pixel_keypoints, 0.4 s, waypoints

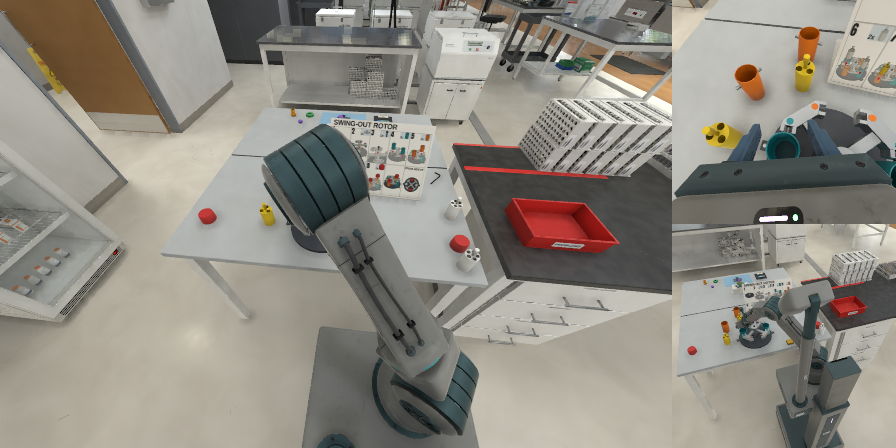R -136 -99 814, -14 -2 99, 98 -16 14, 66. Base. Head 6 50. Camera 689, 0 -64 -76

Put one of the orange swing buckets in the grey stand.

R470404629458415611482411610 B500500500
